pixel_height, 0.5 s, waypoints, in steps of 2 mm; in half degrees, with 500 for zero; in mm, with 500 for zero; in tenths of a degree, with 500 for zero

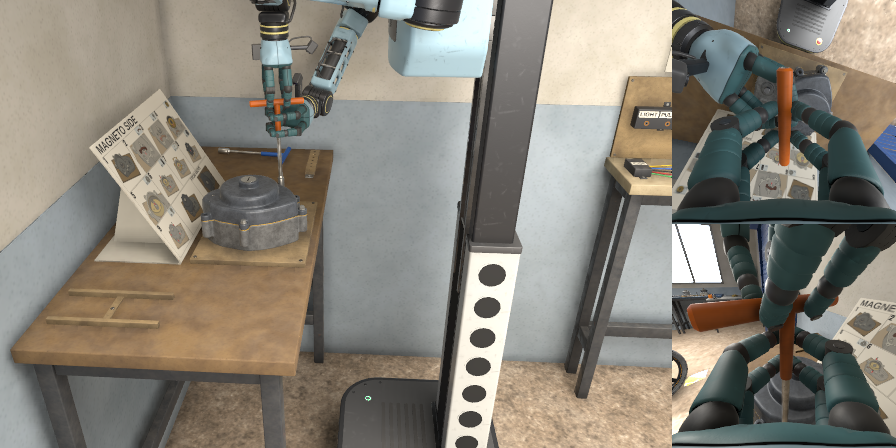R -131 429 1258, -38 -1 -92, -92 -1 38, 0, tips 19 -2 129, 19 7 130, -19 6 130, -19 -4 129. L -127 376 1272, 0 100 -1, 21 -1 -98, 8, tips 19 13 130, 19 -12 131, -19 -11 131, -19 13 130. Base. Camera 1520, 0 47 88, 100 0 0

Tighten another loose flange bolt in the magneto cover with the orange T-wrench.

R276125546500500500501t500513493i500479488m500480488r500519489 L277099573500505500517t500512501i500488501m500487500r500511501 B500500500
